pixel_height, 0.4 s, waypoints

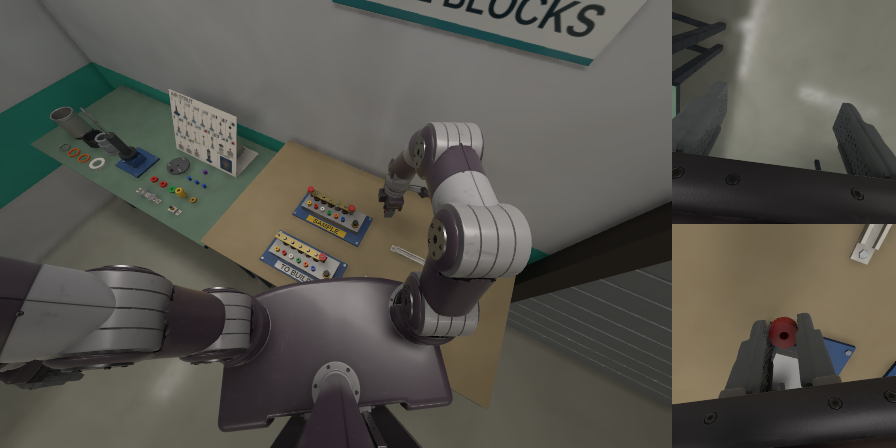R 187 742 443, 2 100 -1, 0 -1 -100, 25. L -491 547 6, 1 100 0, -37 0 -93, 94. Base. Camera 856, 0 89 46, 100 0 0

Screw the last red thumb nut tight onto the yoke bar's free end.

R353207128500406502476 L092346309500500500500 B500500500
